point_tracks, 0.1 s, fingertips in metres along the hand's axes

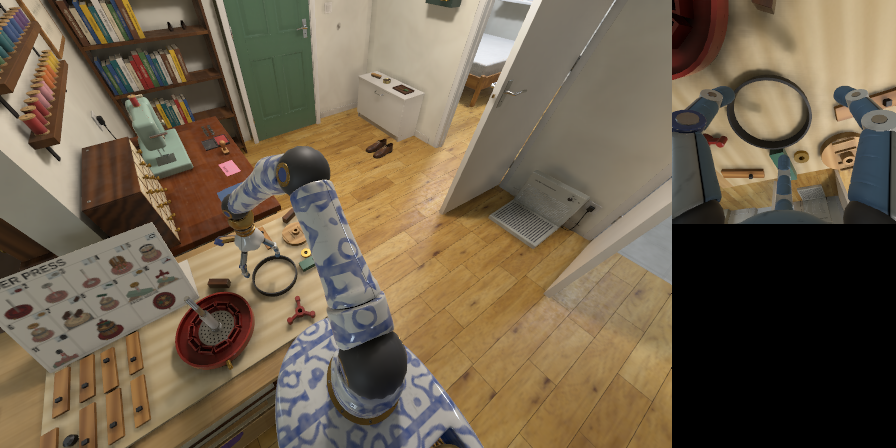R -277 119 881, 0 67 74, 28 -71 64, 122, tips 0 -68 147, 60 34 147, -60 35 147. Base. Camera 853, 0 -66 -75
0: (247.2, 235.1, 0.792)
1: (245.7, 273.8, 0.836)
2: (265.2, 241.5, 0.927)
3 thumb: (0.000, -0.068, 0.147)
4 index: (0.060, 0.034, 0.147)
5 middle: (-0.060, 0.035, 0.147)
base: (0.000, 0.000, 0.000)

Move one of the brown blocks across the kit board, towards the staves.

0: (229.6, 241.1, 0.791)
1: (231.8, 278.8, 0.834)
2: (247.0, 249.2, 0.920)
3 thumb: (0.000, -0.064, 0.146)
4 index: (0.050, 0.029, 0.147)
5 middle: (-0.051, 0.030, 0.147)
